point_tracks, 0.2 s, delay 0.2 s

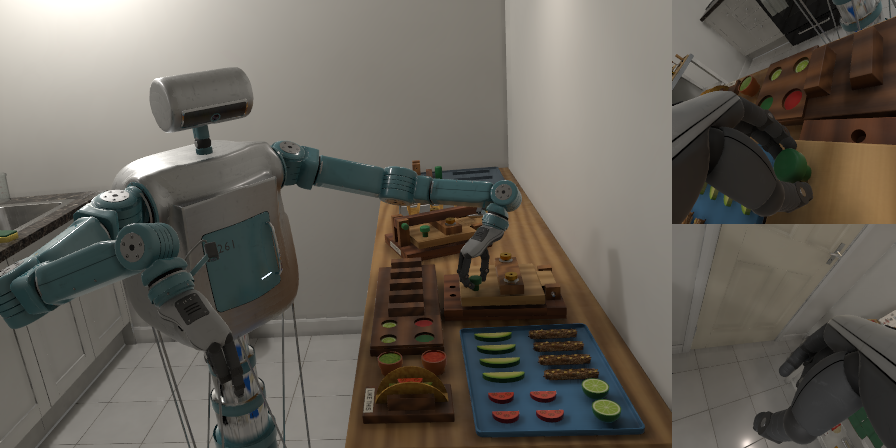R -152 220 858, 24 89 39, 54 21 -81, 29, tips 15 17 124, 15 77 125, 6 43 74. L 350 140 1508, 11 94 31, 81 -27 53, 34, tips 15 -22 124, 24 -72 126, 6 -71 126. Base. Camera 734, -11 -94 -31
0: (200.2, 307.6, 0.810)
1: (221.4, 370.5, 0.877)
2: (234.9, 384.9, 0.838)
3: (0.015, 0.017, 0.124)
4: (0.015, 0.077, 0.125)
5: (0.006, 0.043, 0.074)
10: (472.8, 233.9, 1.471)
11: (482.0, 275.4, 1.522)
12: (467.2, 282.3, 1.494)
13: (0.015, -0.022, 0.124)
14: (0.024, -0.072, 0.126)
15: (0.006, -0.071, 0.126)
base: (0.000, 0.000, 0.000)

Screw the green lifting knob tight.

0: (200.4, 307.6, 0.810)
1: (221.6, 370.6, 0.877)
2: (235.1, 384.9, 0.838)
10: (472.8, 234.0, 1.471)
11: (480.1, 274.7, 1.529)
12: (469.4, 283.1, 1.489)
13: (0.016, -0.021, 0.124)
14: (0.024, -0.073, 0.126)
15: (0.006, -0.072, 0.126)
